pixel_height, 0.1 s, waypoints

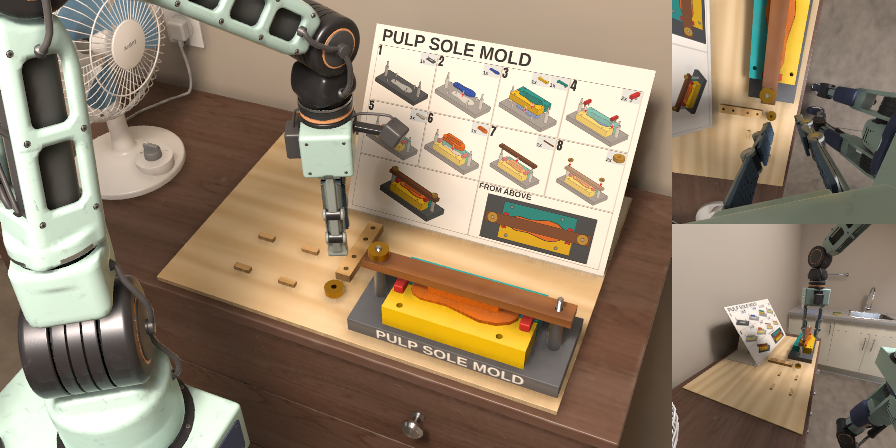R -53 715 788, 0 100 1, -4 1 -100, 40. Base. Camera 896, -5 67 74, 100 8 0

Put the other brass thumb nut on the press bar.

R329237155499454500500 B501501500
